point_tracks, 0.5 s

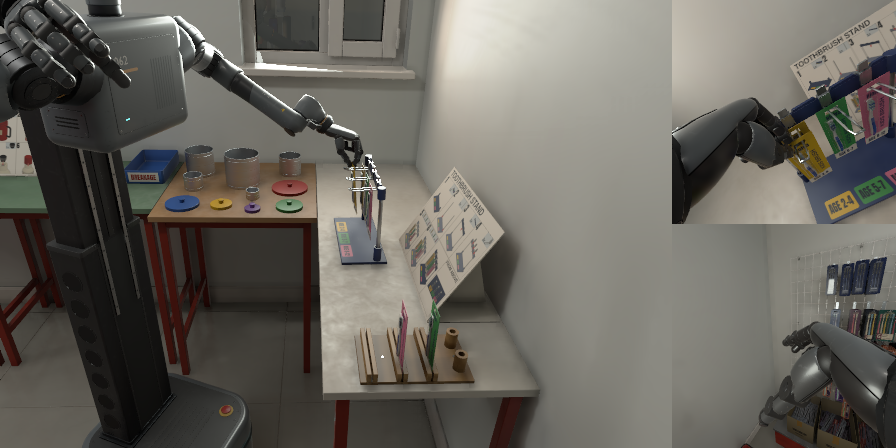R -267 -181 540, 72 67 19, 17 9 -98, 96, tips 17 -13 122, 29 106 123, 6 107 125, -18 107 121. L 51 -202 1525, 20 92 33, -98 21 1, 0, tips 17 -40 123, 24 -55 125, 6 -54 124, -14 -43 56. Base. Camera 772, 3 -88 -47
0: (17.5, -11.9, 0.518)
1: (119.3, 77.8, 0.597)
2: (87.8, 53.4, 0.483)
3: (0.017, -0.013, 0.122)
4: (0.029, 0.106, 0.123)
5: (0.006, 0.107, 0.125)
6: (-0.018, 0.107, 0.121)
10: (343.6, 125.0, 1.485)
11: (347.7, 162.0, 1.525)
12: (353.6, 160.7, 1.525)
13: (0.017, -0.040, 0.123)
14: (0.024, -0.055, 0.125)
15: (0.006, -0.054, 0.124)
16: (-0.014, -0.043, 0.056)
base: (0.000, 0.000, 0.000)

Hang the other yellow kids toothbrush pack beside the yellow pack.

0: (16.7, -11.8, 0.518)
1: (118.7, 77.8, 0.597)
2: (87.0, 53.4, 0.483)
10: (343.4, 124.9, 1.485)
11: (347.1, 162.0, 1.525)
12: (354.0, 160.5, 1.524)
13: (0.017, -0.038, 0.123)
14: (0.024, -0.058, 0.125)
15: (0.006, -0.056, 0.124)
16: (-0.013, -0.043, 0.056)
